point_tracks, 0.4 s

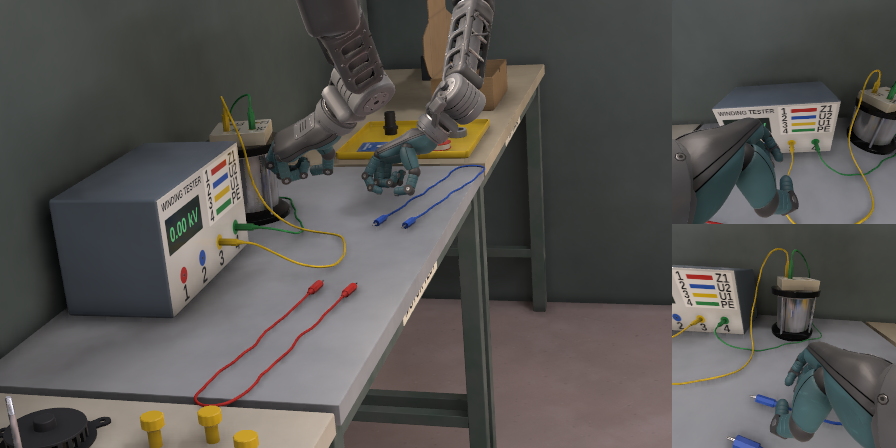R 95 -48 2053, -16 98 -13, -87 -8 49, 12, tips 17 28 106, 17 66 108, 7 43 74, -10 40 66. L -52 -73 1775, 7 68 73, 100 -8 -2, 12, tips 18 -27 107, 17 -66 108, 7 -44 74, -10 -40 66. Base. Camera 1422, -9 -95 -31
0: (397.2, 133.3, 2.069)
1: (394.7, 197.2, 2.045)
2: (379.3, 196.0, 2.061)
3: (0.017, 0.028, 0.106)
4: (0.017, 0.066, 0.108)
5: (0.007, 0.043, 0.074)
6: (-0.010, 0.040, 0.066)
10: (294.8, 120.2, 1.687)
11: (312.2, 176.1, 1.774)
12: (291.8, 177.8, 1.775)
13: (0.018, -0.027, 0.107)
14: (0.017, -0.066, 0.108)
15: (0.007, -0.044, 0.074)
16: (-0.010, -0.040, 0.066)
base: (0.000, 0.000, 0.000)

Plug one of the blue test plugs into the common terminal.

0: (388.8, 157.9, 2.062)
1: (386.6, 222.3, 2.038)
2: (371.2, 221.1, 2.054)
3: (0.017, 0.027, 0.106)
5: (0.007, 0.044, 0.073)
10: (294.6, 120.1, 1.687)
11: (311.9, 176.1, 1.774)
12: (291.6, 177.8, 1.774)
13: (0.018, -0.028, 0.107)
14: (0.017, -0.066, 0.107)
16: (-0.010, -0.040, 0.067)
